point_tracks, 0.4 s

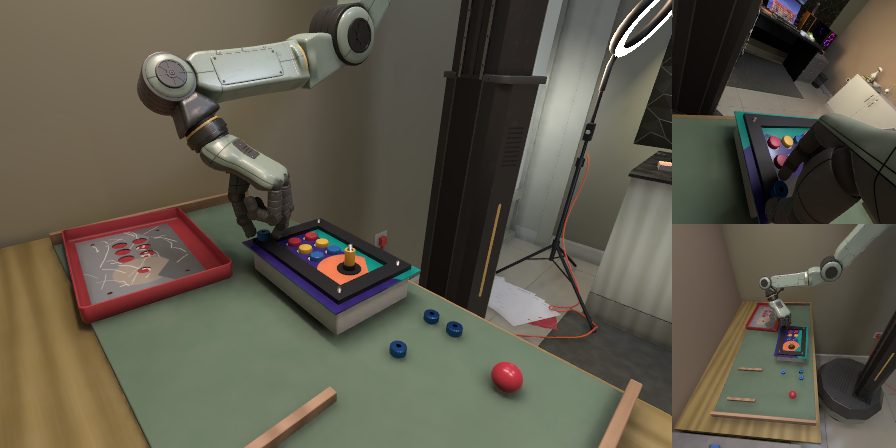R -124 8 642, -2 91 41, 100 5 -7, 13, tips 20 34 149, 21 79 150, 8 52 89, -13 48 80. Base. Camera 1166, 3 -91 -41
0: (258.1, 159.0, 0.592)
1: (253.2, 227.2, 0.643)
2: (272.0, 228.2, 0.641)
3: (0.020, 0.034, 0.149)
4: (0.021, 0.079, 0.150)
5: (0.008, 0.052, 0.089)
6: (-0.013, 0.048, 0.080)
base: (0.000, 0.000, 0.000)

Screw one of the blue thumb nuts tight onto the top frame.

0: (258.0, 159.2, 0.592)
1: (255.1, 227.4, 0.643)
2: (269.8, 228.4, 0.640)
3: (0.019, 0.036, 0.149)
4: (0.021, 0.072, 0.150)
